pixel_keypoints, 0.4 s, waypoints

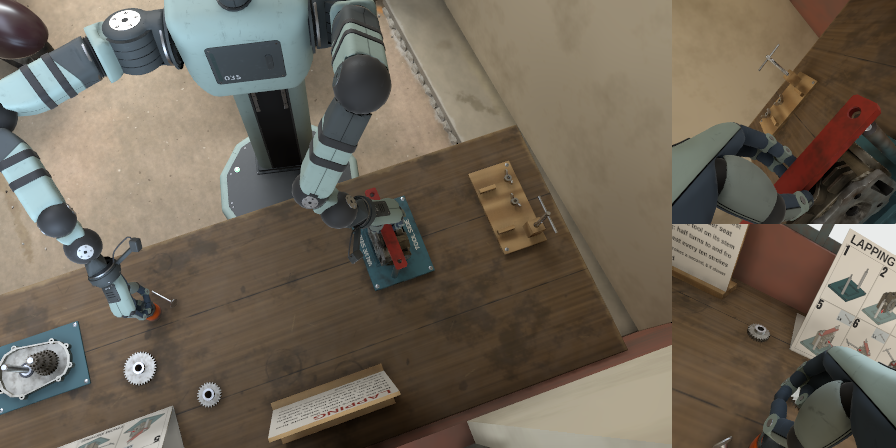R -403 174 1238, 39 24 89, 10 95 -30, 0, tips 14 33 90, 16 42 91, 6 37 55, -8 35 50. L 109 6 1239, 5 31 95, -94 34 -6, 21, tips 13 -21 104, 20 -55 105, 4 -55 105, -8 -36 47. Base. Camera 1335, -2 -31 -95

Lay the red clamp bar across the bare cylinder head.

R273608500t501503499i500498499m500500501r500500501 L551476506543507506555501505t501487496i499508498m500506498r500500500 B500500500
